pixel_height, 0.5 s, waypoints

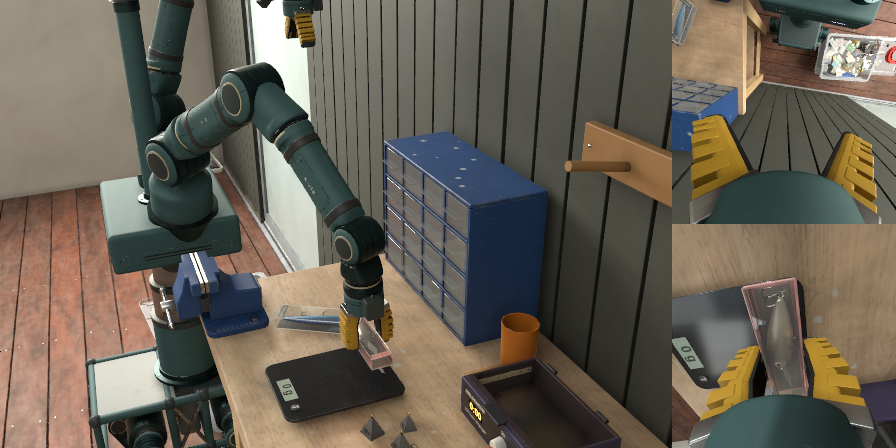R 26 740 1110, 4 100 2, 94 -5 33, 38. L -98 332 1742, 0 100 0, -33 0 94, 87. Camera 823, -2 42 91, 100 4 0

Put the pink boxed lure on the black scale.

R366345069500500500465 L299041490500500500501
